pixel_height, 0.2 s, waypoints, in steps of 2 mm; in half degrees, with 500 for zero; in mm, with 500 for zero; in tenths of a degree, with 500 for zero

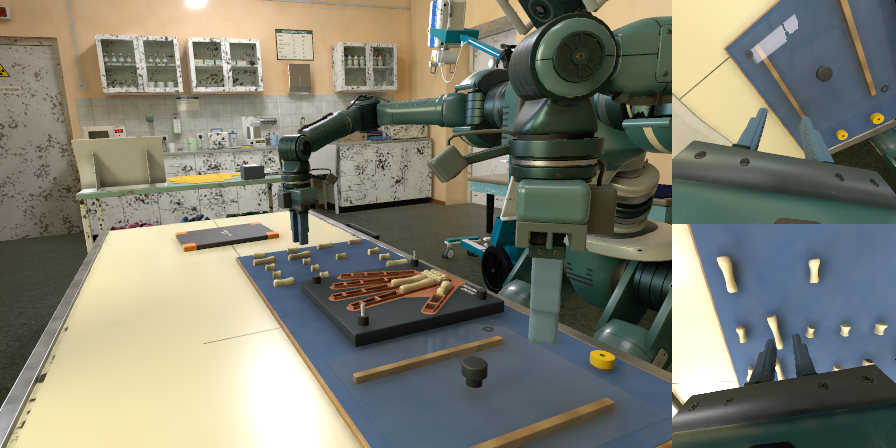R -95 244 1012, 0 100 -1, 54 -1 -84, 23. L 174 165 362, -1 100 0, 41 0 91, 46. Base. Camera 1034, -1 21 98, 100 4 0

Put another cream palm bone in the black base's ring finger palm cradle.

R297243387500499500500 L542314434
